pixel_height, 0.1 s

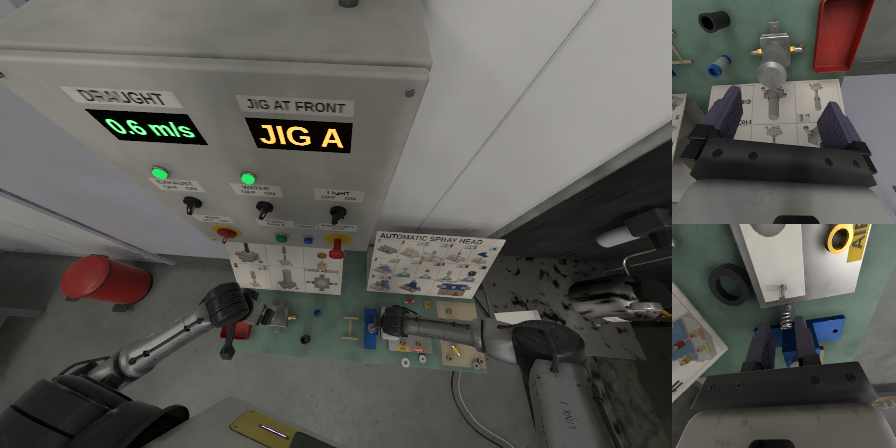R 176 889 28, 0 100 0, -8 0 -100, 26. L -239 694 56, 0 100 0, -95 0 32, 94. Base. Camera 940, 0 90 44, 100 0 0

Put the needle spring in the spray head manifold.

R383324036 L252310245
